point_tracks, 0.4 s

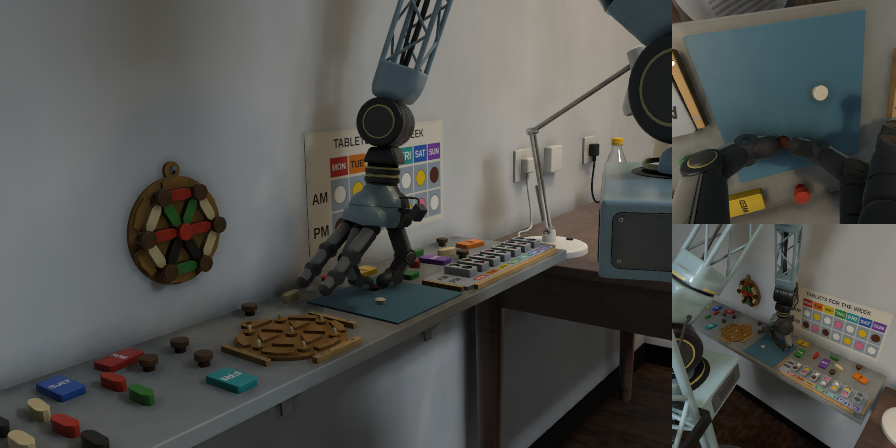R 65 107 1167, -7 99 11, -81 1 -59, 10, tips 0 -19 158, 30 123 158, 0 14 161, -30 124 157. Camera 340, -4 -98 -19
0: (378.3, 215.6, 1.155)
1: (380.1, 284.8, 1.176)
2: (366.3, 285.9, 1.158)
3: (0.000, -0.019, 0.158)
4: (0.030, 0.123, 0.158)
5: (0.000, 0.014, 0.161)
6: (-0.030, 0.124, 0.157)

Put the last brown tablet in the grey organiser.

0: (378.2, 213.8, 1.154)
1: (377.7, 283.2, 1.173)
2: (368.6, 283.9, 1.161)
3: (0.000, -0.016, 0.157)
4: (0.030, 0.116, 0.165)
5: (0.000, 0.011, 0.158)
6: (-0.030, 0.113, 0.166)
